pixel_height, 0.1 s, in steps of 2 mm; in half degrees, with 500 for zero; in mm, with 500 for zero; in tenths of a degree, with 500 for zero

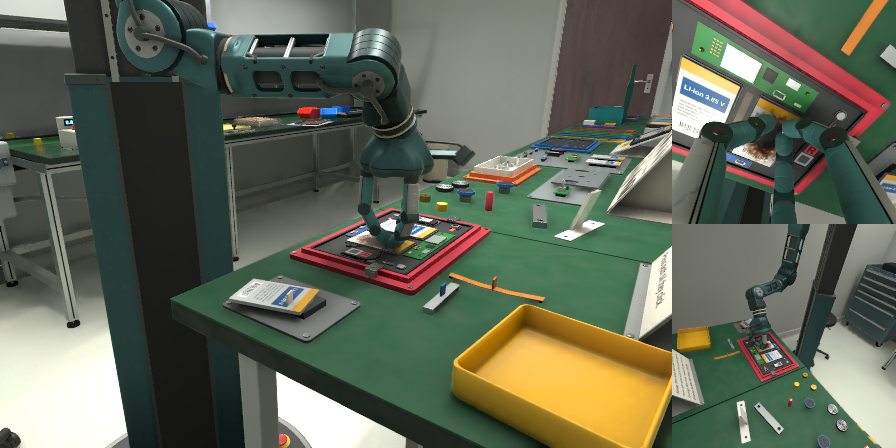R 83 220 617, 0 100 0, -60 0 -80, 7, tips 0 -20 153, 6 4 152, -7 4 152. Base. Camera 1054, 0 31 95, 100 0 0

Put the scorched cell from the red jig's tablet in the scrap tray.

R392233418500500500507t500500500i482489487m518489487 B500500500
